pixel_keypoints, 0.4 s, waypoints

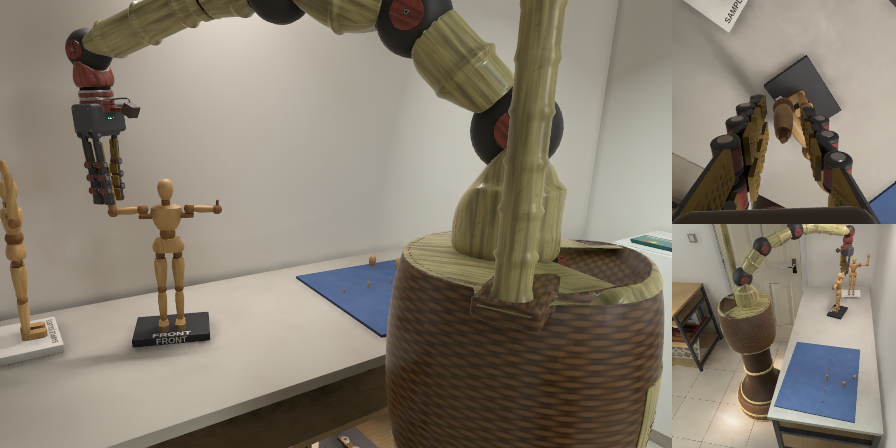R -464 -65 1038, 3 97 26, 29 -26 92, 30. Base. Camera 1341, 3 -97 -24

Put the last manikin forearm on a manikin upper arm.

R271317492271409492289404492 B500500500
